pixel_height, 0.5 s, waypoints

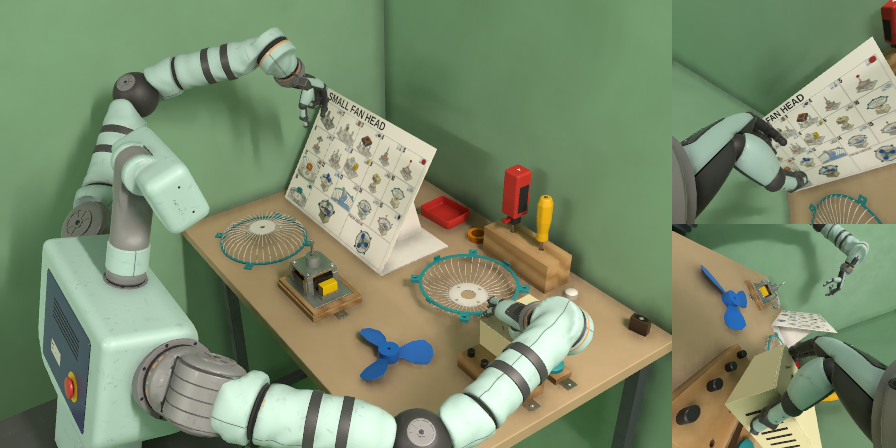R 258 900 1035, 11 90 41, -55 -29 79, 81, tips 12 -10 103, 18 91 103, 3 88 105. L -79 691 1512, 0 100 0, -61 0 -79, 28, tips 13 -11 104, 12 -68 105, 5 -37 62. Base. Camera 1006, -3 54 84, 100 5 0

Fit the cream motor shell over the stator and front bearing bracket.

R507330105499500500492t500528503i500477505m499488501 L315117309499500500501t499500500i500500500m500500500 B547542499
